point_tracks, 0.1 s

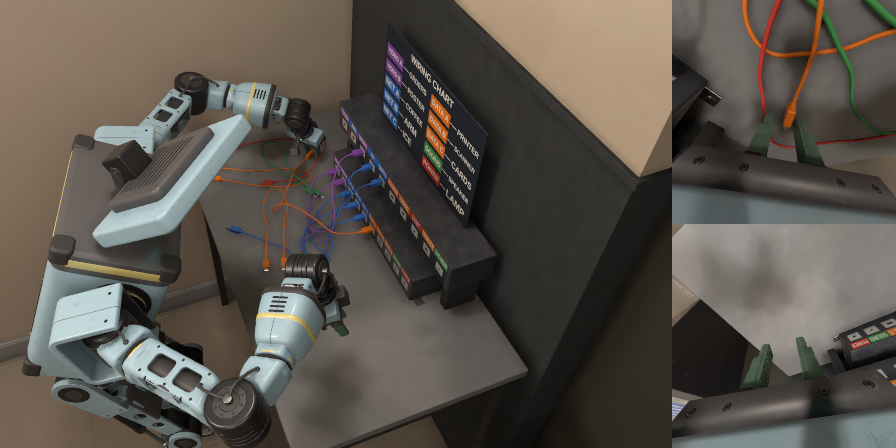R 13 218 1425, 33 60 73, -11 -74 66, 34. L -76 -235 2072, 17 41 90, -86 -38 34, 30. Base. Camera 1388, 1 -68 -74
0: (321.8, 293.4, 1.337)
1: (342.2, 332.2, 1.407)
2: (339.3, 311.6, 1.442)
10: (303.1, 129.4, 1.965)
11: (304.7, 147.0, 2.081)
12: (317.8, 152.3, 2.064)
base: (0.000, 0.000, 0.000)

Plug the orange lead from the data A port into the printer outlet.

0: (321.9, 293.4, 1.337)
1: (342.3, 332.2, 1.407)
2: (339.4, 311.6, 1.443)
10: (304.7, 130.9, 1.957)
11: (306.1, 148.6, 2.073)
12: (319.3, 153.9, 2.056)
